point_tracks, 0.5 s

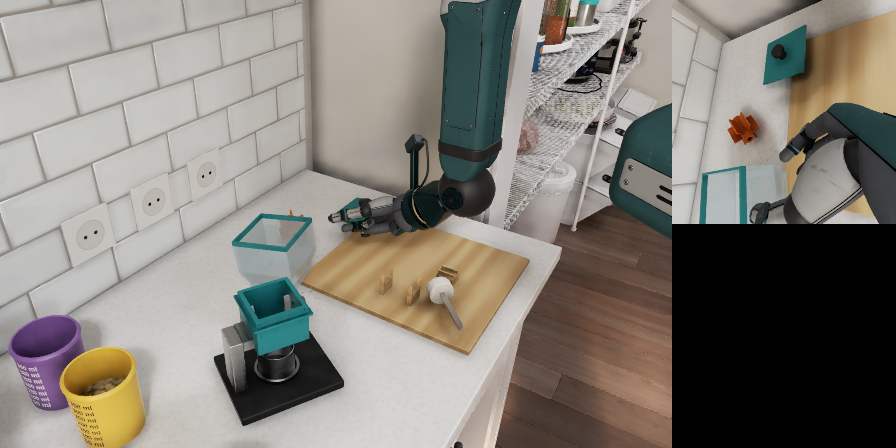R 13 -2 935, -95 15 27, 30 24 92, 33, tips 15 14 125, 15 80 126, 6 44 73. Base. Camera 613, 0 -85 -52
0: (414.9, 210.1, 0.903)
1: (338.0, 217.8, 0.911)
2: (347.2, 225.6, 0.959)
3: (0.015, 0.014, 0.125)
4: (0.015, 0.080, 0.126)
5: (0.006, 0.044, 0.073)
base: (0.000, 0.000, 0.000)

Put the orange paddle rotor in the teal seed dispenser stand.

0: (390.6, 204.1, 0.993)
1: (328.6, 209.0, 1.044)
2: (335.7, 218.2, 1.062)
3: (0.015, 0.032, 0.124)
4: (0.015, 0.063, 0.125)
5: (0.006, 0.044, 0.074)
